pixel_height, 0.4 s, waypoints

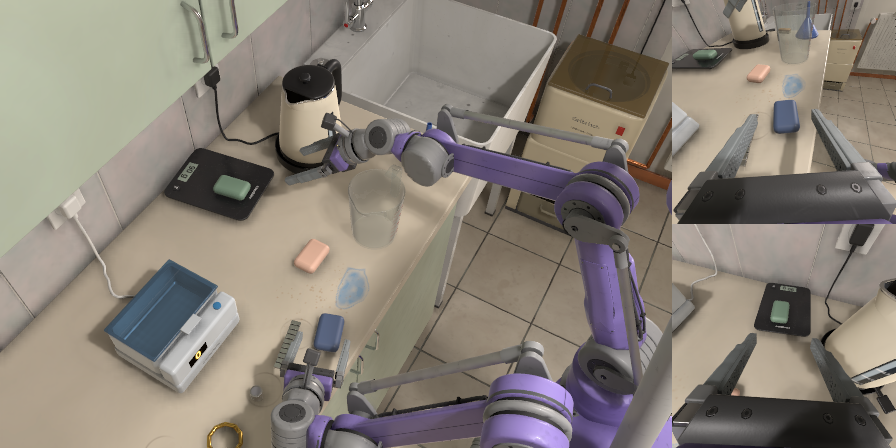R -85 1030 960, -76 60 25, 32 0 95, 80. L -32 1112 581, 17 45 87, 98 0 -20, 80. Camera 1180, 0 79 61, 100 1 0

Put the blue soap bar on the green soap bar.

R324160177501498503500 L321342068500500500500
